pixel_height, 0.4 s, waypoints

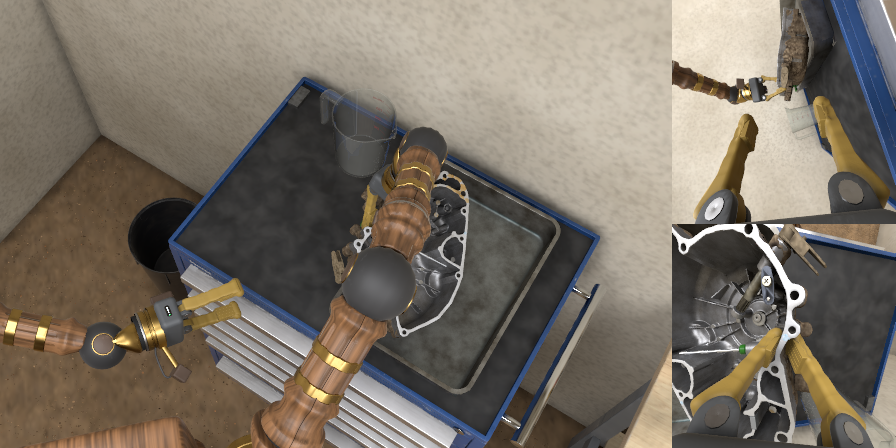R 91 1248 621, -31 94 -17, -72 -11 68, 6. L -145 1219 472, 90 14 41, -13 99 -6, 72. Camera 1377, 2 89 45, 100 -2 0

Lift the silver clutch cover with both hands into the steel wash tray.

R406245115499509500494 L230300158
